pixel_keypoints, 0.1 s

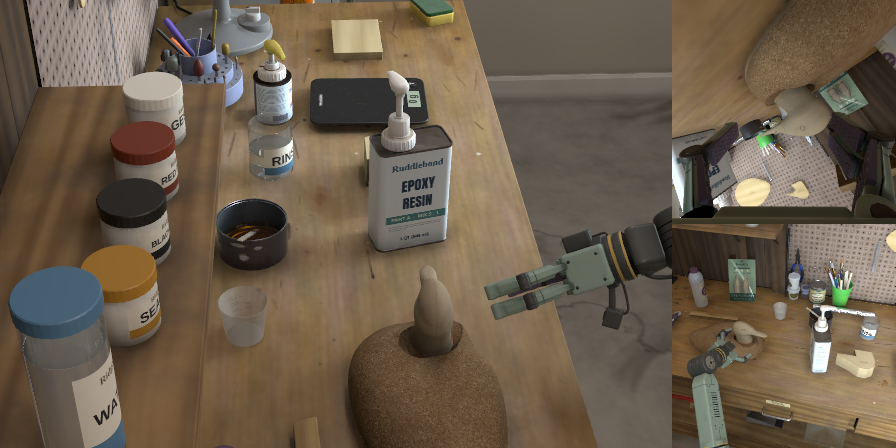R 220 94 1479, -89 32 33, -33 8 -94, 107. Base. Camera 1980, 0 -81 -59

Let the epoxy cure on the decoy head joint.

R754533495689583501662609505 B500500500
